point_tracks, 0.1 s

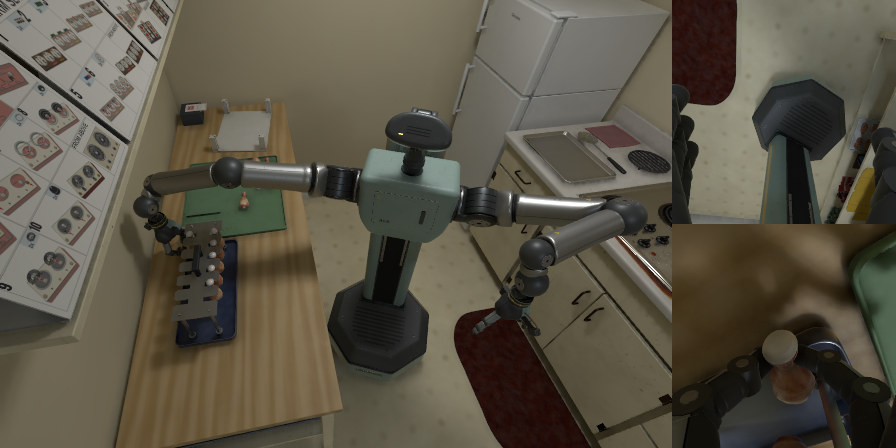R -588 97 1337, 19 66 73, 26 -75 61, 11, tips 0 -15 144, 23 98 133, 0 13 146, -23 98 133. L 490 301 1055, -1 67 74, -97 18 -18, 126, tips 0 76 145, 23 -74 147, 0 -74 147, -23 -74 147. Base. Camera 1106, 1 -68 -74
0: (163.7, 228.0, 1.249)
1: (178.6, 251.7, 1.327)
2: (182.8, 245.3, 1.346)
3: (0.000, -0.015, 0.144)
4: (0.023, 0.098, 0.133)
5: (0.000, 0.013, 0.146)
6: (-0.023, 0.098, 0.133)
10: (513.4, 303.0, 0.966)
11: (476.3, 328.9, 1.042)
12: (519.4, 317.7, 1.068)
13: (0.000, 0.076, 0.145)
14: (0.023, -0.074, 0.147)
15: (0.000, -0.074, 0.147)
16: (-0.023, -0.074, 0.147)
base: (0.000, 0.000, 0.000)

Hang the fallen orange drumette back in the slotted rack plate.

0: (163.0, 227.1, 1.246)
1: (176.8, 249.7, 1.329)
2: (179.7, 245.6, 1.341)
3: (0.000, -0.011, 0.144)
4: (0.023, 0.096, 0.134)
5: (0.000, 0.008, 0.145)
6: (-0.023, 0.096, 0.135)
10: (513.4, 303.1, 0.966)
11: (476.3, 329.0, 1.042)
12: (519.4, 317.7, 1.068)
base: (0.000, 0.000, 0.001)
